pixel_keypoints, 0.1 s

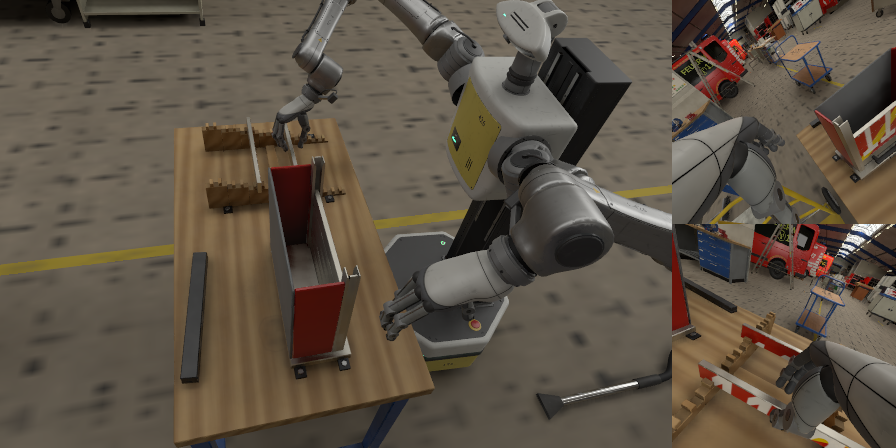R -131 -239 1336, -2 81 58, -96 14 -24, 30, tips 15 28 134, 25 74 135, 7 73 136, -11 74 131. L 136 131 651, -9 65 76, 98 -6 17, 104, tips 9 10 133, 25 -112 135, 6 -113 135, -11 -113 131. Base. Camera 970, 9 -65 -76

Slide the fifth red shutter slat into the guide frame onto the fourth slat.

R455329508462385507449387508t501505500i500495500m500494500r500495500 L614562500 B500500500
